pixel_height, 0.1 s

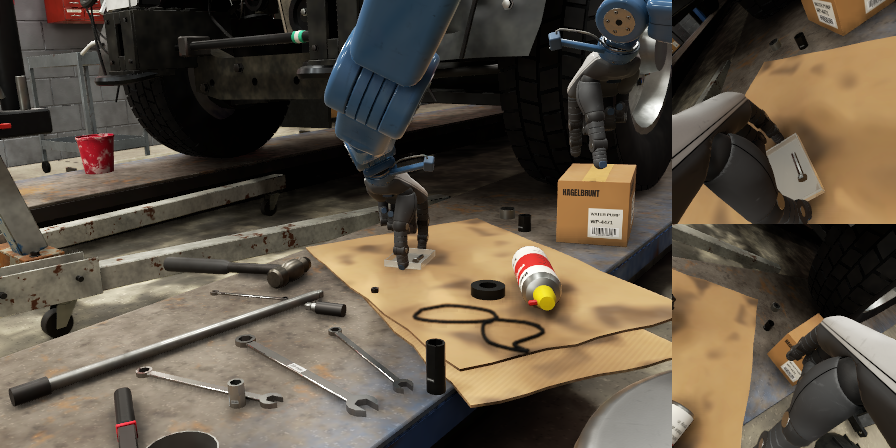R 458 190 1220, 0 100 0, 8 0 100, 97, tips 21 -16 175, 22 143 178, 9 62 106, -14 57 94, -30 55 85. L 140 396 1324, 6 100 -2, -43 1 -90, 64, tips 21 -9 176, 21 -126 178, 9 -62 96, -14 -58 86, -30 -57 78. Camera 426, -1 24 97, 100 5 0

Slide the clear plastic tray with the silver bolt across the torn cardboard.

R586152236500500500501t500500500i500505498m500500500r500500500l500499501 L412250031500500500485t500495500i500505500m500500500r500499499l500500499
